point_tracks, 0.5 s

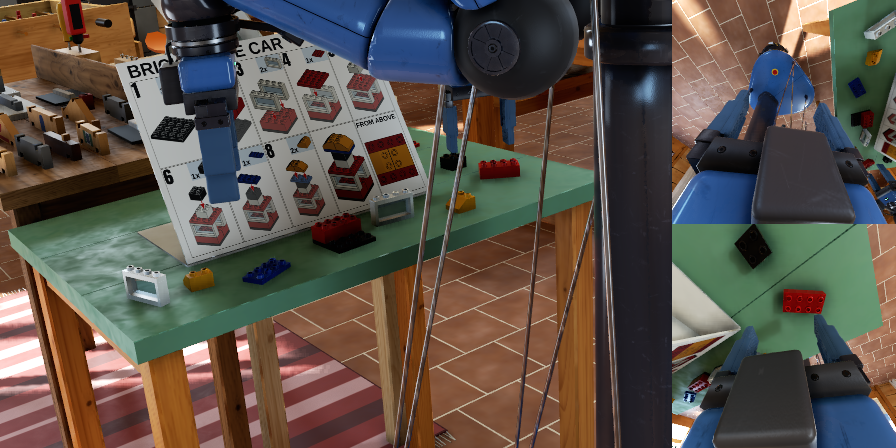R 228 -134 1472, 10 94 33, 98 -15 13, 82. L -111 -50 925, 10 94 34, -9 -33 94, 94. Base. Camera 460, -10 -94 -34
0: (475.2, 63.3, 1.432)
1: (448.2, 143.2, 1.466)
2: (509.8, 134.1, 1.479)
10: (205.5, 52.8, 0.885)
11: (224.8, 158.0, 0.979)
12: (222.1, 190.0, 0.872)
base: (0.000, 0.000, 0.000)

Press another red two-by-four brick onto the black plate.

0: (491.7, 73.3, 1.457)
1: (463.6, 149.6, 1.503)
2: (527.4, 144.5, 1.491)
10: (205.5, 52.9, 0.885)
11: (224.9, 158.0, 0.979)
12: (222.1, 190.1, 0.872)
